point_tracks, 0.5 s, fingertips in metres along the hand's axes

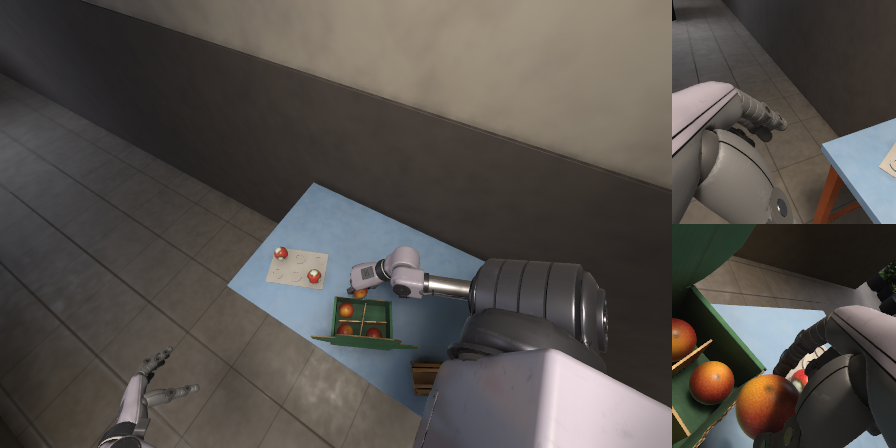R 80 219 827, -6 45 89, -99 11 -12, 32, tips 14 13 124, 23 75 125, 5 45 63, -12 43 56, -28 40 51. L -378 354 583, 37 3 93, 79 51 -33, 96, tips 15 12 123, 26 -105 124, 5 -106 125, -16 -106 122, -40 -102 103. Base. Head -60 58. Camera 980, 0 -53 -85
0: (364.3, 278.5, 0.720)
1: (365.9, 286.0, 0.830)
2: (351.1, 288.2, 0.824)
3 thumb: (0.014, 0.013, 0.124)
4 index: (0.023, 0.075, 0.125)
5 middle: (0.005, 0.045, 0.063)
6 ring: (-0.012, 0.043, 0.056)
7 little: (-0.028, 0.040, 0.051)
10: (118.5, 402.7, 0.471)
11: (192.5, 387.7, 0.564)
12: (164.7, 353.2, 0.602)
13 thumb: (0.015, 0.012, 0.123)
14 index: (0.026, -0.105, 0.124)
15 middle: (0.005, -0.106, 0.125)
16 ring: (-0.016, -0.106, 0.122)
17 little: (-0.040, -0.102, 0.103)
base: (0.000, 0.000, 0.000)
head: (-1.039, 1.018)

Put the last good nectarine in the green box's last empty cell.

0: (384.1, 298.7, 0.711)
1: (379.2, 302.0, 0.823)
2: (370.0, 306.8, 0.813)
3 thumb: (0.016, 0.024, 0.123)
4 index: (0.022, 0.064, 0.124)
7 little: (-0.027, 0.040, 0.051)
10: (118.2, 402.7, 0.471)
11: (192.4, 387.6, 0.564)
12: (164.4, 353.2, 0.602)
